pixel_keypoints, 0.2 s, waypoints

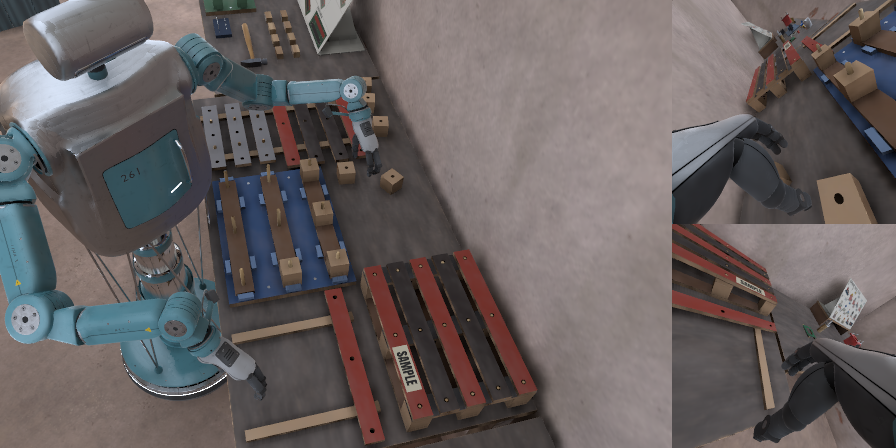R -198 324 1134, -5 62 78, 87 41 -27, 82, tips 15 -2 125, 21 95 126, 4 95 126. L 82 -182 1621, -5 63 78, -53 -68 51, 70, tips 15 -4 125, 21 -89 126, 4 -89 126. Base. Camera 1245, 5 -62 -78

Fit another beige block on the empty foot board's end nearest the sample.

R400692500384710501426748499t500500500i500500500m500500500 L548368505535400502551424507t500501500i500500500m500500500 B500500500
